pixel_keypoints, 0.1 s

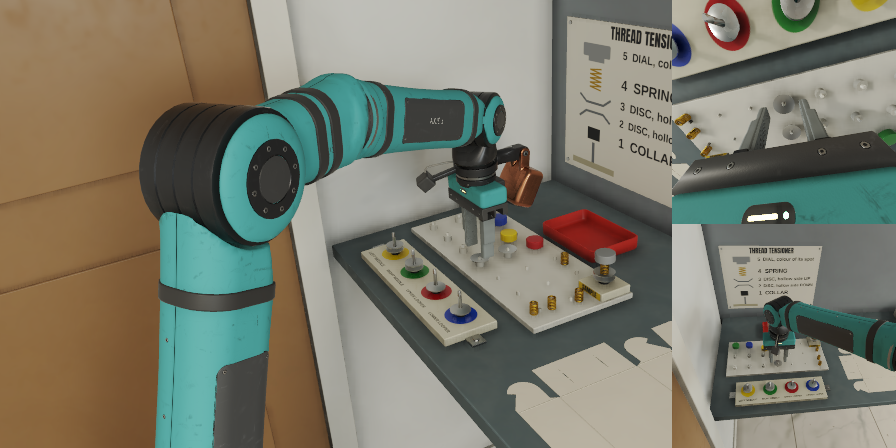R 245 35 1122, 14 89 43, -34 -37 87, 42. Camera 600, -14 -89 -43

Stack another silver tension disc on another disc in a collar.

R638445506
